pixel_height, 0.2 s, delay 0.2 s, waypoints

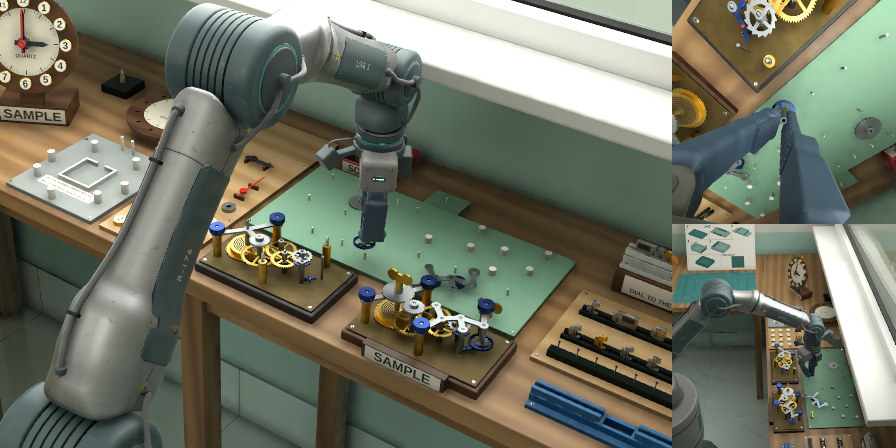R 95 893 1294, 0 100 0, 2 0 100, 6. Base. Camera 934, 3 56 83, 100 -5 0

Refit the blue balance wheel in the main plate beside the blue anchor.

R351236062500516500497 B500500500
